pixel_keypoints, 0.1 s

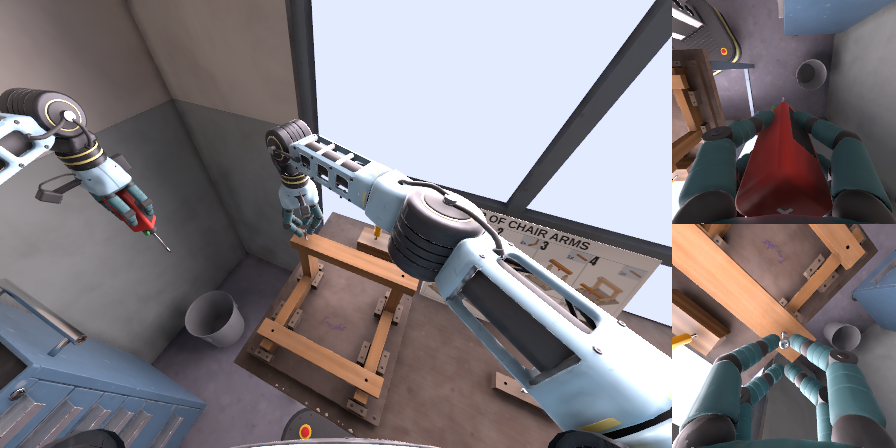R -81 5 605, 2 72 69, -95 23 -20, 8, tips 19 -11 131, 19 13 131, -19 7 131, -19 -7 131. L -448 -24 536, -1 66 75, -89 -35 30, 17, tips 19 16 130, 19 -17 130, -19 -18 130, -19 18 130. Base. Head 0 49. Camera 706, 0 -66 -75

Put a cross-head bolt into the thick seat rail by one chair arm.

R460445505471502503464504506t500501500i500499499m500499500r500501500 L259414498296479494302484502t498473487i503543467m503544467r503456464 B500500500 E501500
